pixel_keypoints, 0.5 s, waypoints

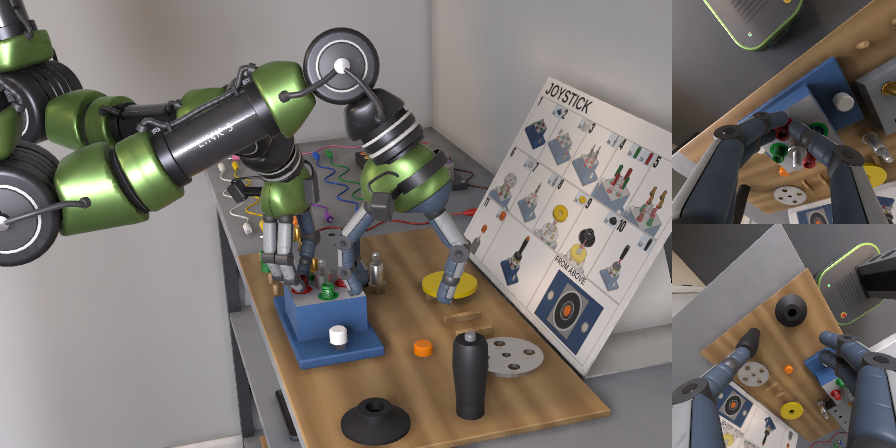R 68 62 959, -2 92 39, -96 -13 26, 76, tips 0 -47 146, 12 46 147, -12 46 147. L -51 68 1201, 9 96 28, 47 -28 84, 6, tips 0 14 146, 12 -4 145, -12 -15 147. Base. Camera 601, -6 -93 -37

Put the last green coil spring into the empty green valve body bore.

R569426500611598499517577501t500500500i500500500m500500500 L451435498468559504451576491t500508500i500486502m500494500 B500500500
